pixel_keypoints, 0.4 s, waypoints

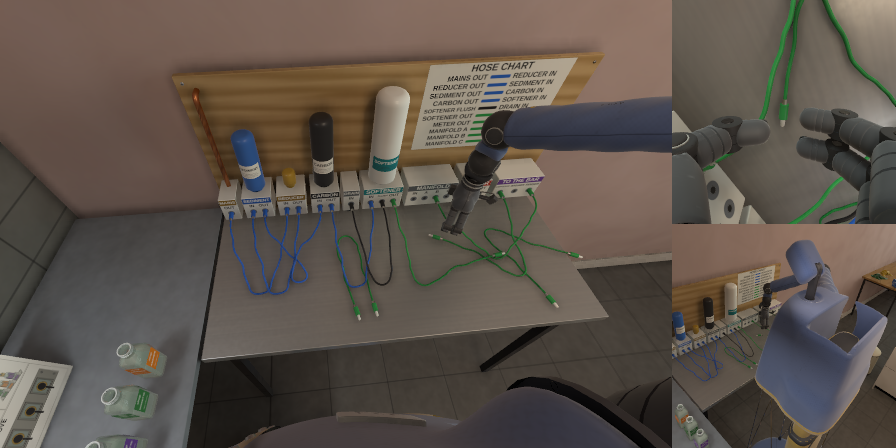R 380 -6 1012, -4 61 79, -37 73 -58, 25, tips 0 -24 159, 15 23 160, -15 23 160. Base. Head -9 51. Camera 891, 0 -63 -78

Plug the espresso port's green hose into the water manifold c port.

R620476538608505531606515537t500500500i500500500m500499500 B500500500 E500500
